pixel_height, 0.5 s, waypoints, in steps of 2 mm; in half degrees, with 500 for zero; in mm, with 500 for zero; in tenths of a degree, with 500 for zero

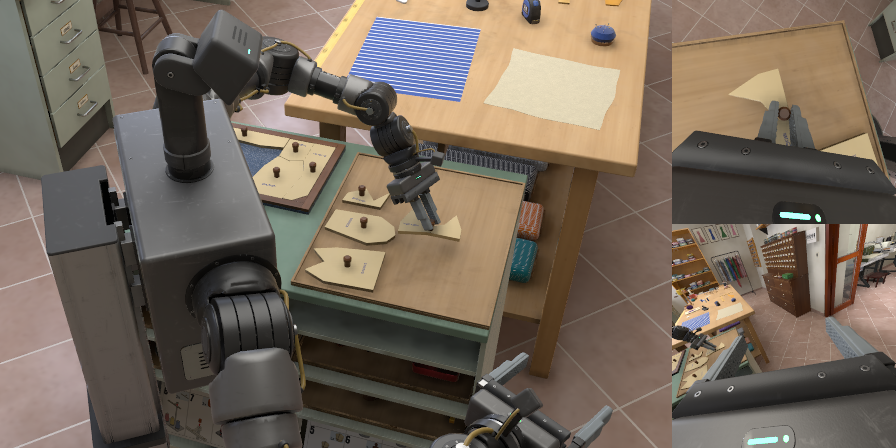R 276 839 672, 70 14 70, 71 -1 -71, 110. L 205 1199 1420, 42 81 -40, -68 0 -73, 17. Base. Camera 2087, 0 65 76, 100 0 0

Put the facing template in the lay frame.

R559388624 L397201444500438500483 B500500500
